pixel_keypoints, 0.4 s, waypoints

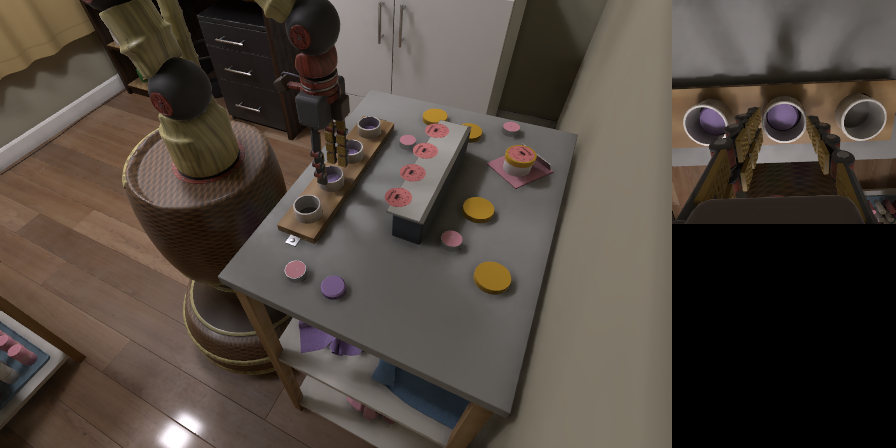R -13 -118 809, 8 65 76, -47 69 -55, 52. Base. Camera 601, -7 -65 -76

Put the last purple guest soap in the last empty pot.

R485343437501403447481441440 B501500500
